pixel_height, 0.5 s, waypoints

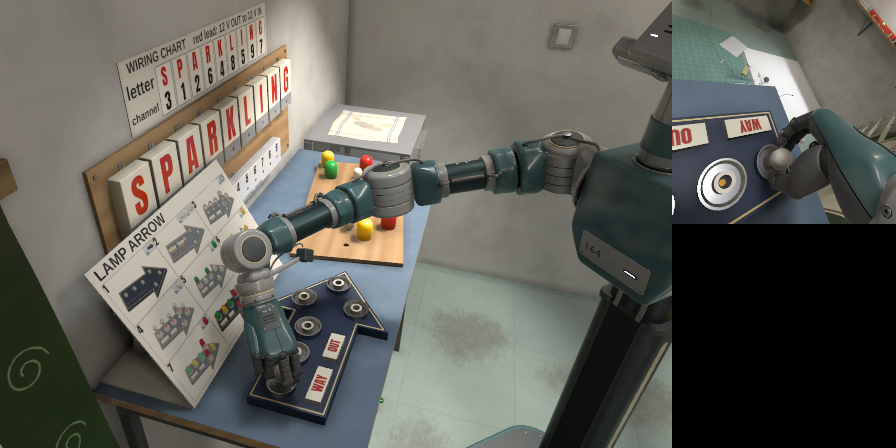R -76 697 583, 0 100 -1, 47 -1 -88, 34, tips 15 22 124, 24 71 125, 7 71 125, -10 40 66, -21 39 59. Base. Camera 758, 2 55 83, 100 -3 0

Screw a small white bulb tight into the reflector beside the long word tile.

R280370060500507500484t500510500i500491500m500490500r500500499l501500499 B500500500
